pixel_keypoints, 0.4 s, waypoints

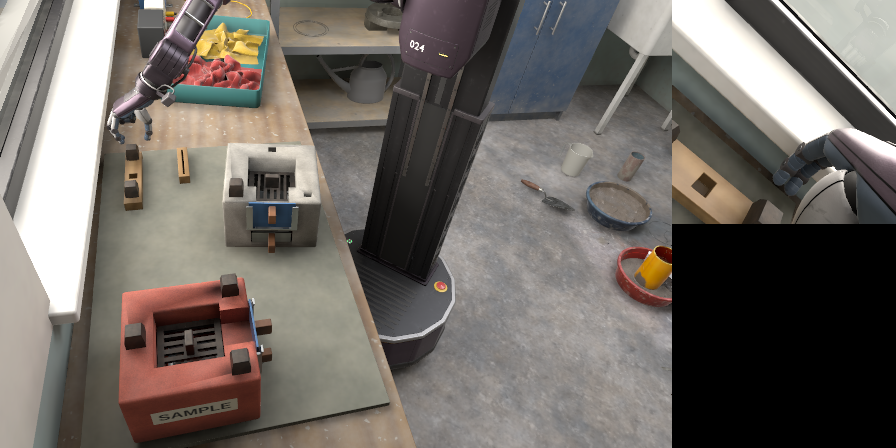R -450 -194 1144, -10 71 70, -97 10 -23, 41, tips 12 13 104, 20 66 105, 6 66 105, -9 33 55, -18 33 49. Base. Camera 815, 11 -71 -70

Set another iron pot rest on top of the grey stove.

R284302518310371517278373515t500500500i500500500m500500500l499500499 B500500500
